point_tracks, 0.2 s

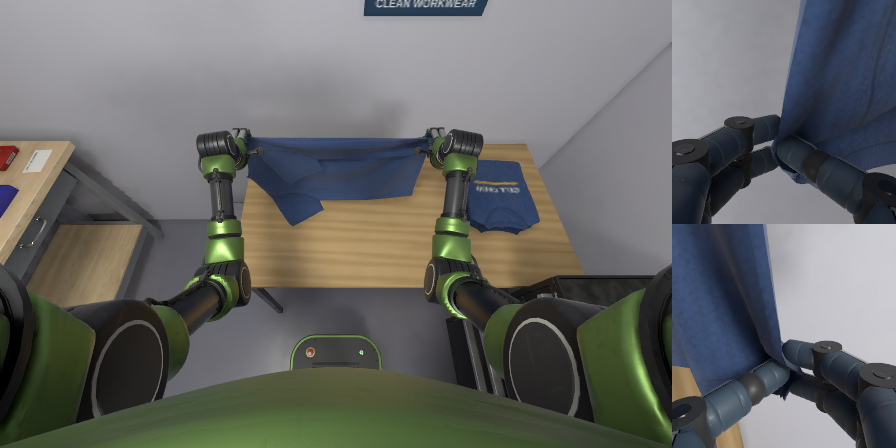R 316 -287 885, -1 -65 76, 0 -76 -65, 0, tips 0 -5 141, 12 7 144, -12 8 145. L -301 -285 884, -1 -65 76, 0 76 65, 0, tips 0 4 140, 12 -9 146, -12 -9 145. Base. Head 0 62. Camera 1003, 0 -47 -88
0: (440.9, 152.9, 0.794)
1: (429.0, 139.8, 0.892)
2: (430.3, 134.0, 0.879)
3: (0.000, -0.005, 0.141)
4: (0.012, 0.007, 0.144)
5: (-0.012, 0.008, 0.145)
10: (234.8, 153.8, 0.792)
11: (245.5, 140.5, 0.890)
12: (244.2, 134.7, 0.877)
13: (0.000, 0.004, 0.140)
14: (0.012, -0.009, 0.146)
15: (-0.012, -0.009, 0.145)
base: (0.000, 0.000, 0.000)
head: (0.000, 1.083)

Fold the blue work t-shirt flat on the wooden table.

0: (438.5, 151.4, 0.813)
1: (426.9, 139.4, 0.912)
2: (428.2, 133.6, 0.899)
3: (0.000, 0.017, 0.127)
4: (0.012, -0.013, 0.134)
5: (-0.012, -0.013, 0.133)
10: (236.8, 152.1, 0.811)
11: (247.2, 139.9, 0.911)
12: (246.0, 134.2, 0.898)
13: (0.000, -0.017, 0.126)
14: (0.012, 0.012, 0.134)
15: (-0.012, 0.013, 0.133)
head: (-0.001, 1.083)
